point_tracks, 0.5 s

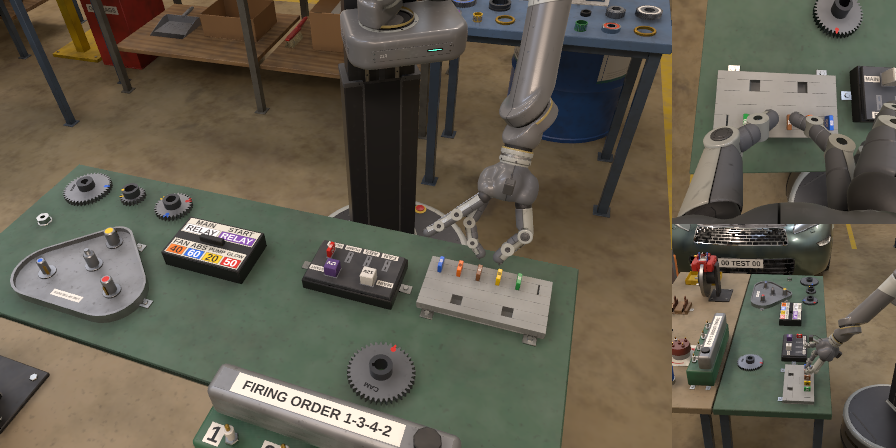R 307 52 1109, -20 96 20, -92 -25 29, 13, tips 0 -19 176, 30 124 158, 0 17 178, -30 122 160. Base. Camera 914, -7 -73 -68
0: (505.5, 190.7, 1.085)
1: (498.1, 251.6, 1.104)
2: (481.2, 247.1, 1.114)
3: (0.000, -0.019, 0.176)
4: (0.030, 0.124, 0.158)
5: (0.000, 0.017, 0.178)
6: (-0.030, 0.122, 0.160)
base: (0.000, 0.000, 0.000)

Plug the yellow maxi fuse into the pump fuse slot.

0: (517.0, 202.1, 1.097)
1: (510.0, 262.4, 1.116)
2: (492.8, 257.8, 1.126)
3: (0.000, -0.020, 0.176)
4: (0.030, 0.126, 0.156)
5: (0.000, 0.018, 0.178)
6: (-0.030, 0.126, 0.156)
